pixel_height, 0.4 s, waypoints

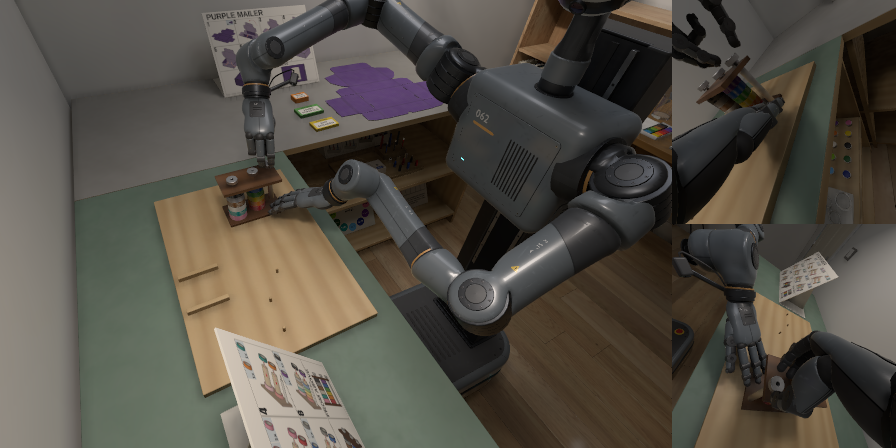R -144 505 726, -1 100 0, 11 0 -99, 29, tips 16 24 123, 26 70 124, 6 69 124, -13 40 67. L -33 654 661, -6 100 2, 94 6 -34, 28, tips 58 -103 74, 33 -143 96, 6 -153 101, -22 -144 97. Base. Camera 660, 4 71 70, 100 -5 0

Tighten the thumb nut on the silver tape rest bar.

R266156154500394499500t500500500i500500500m500499500r500500500 L310223000498500493485t501500500i500499500m499516515r500500500 B500500500
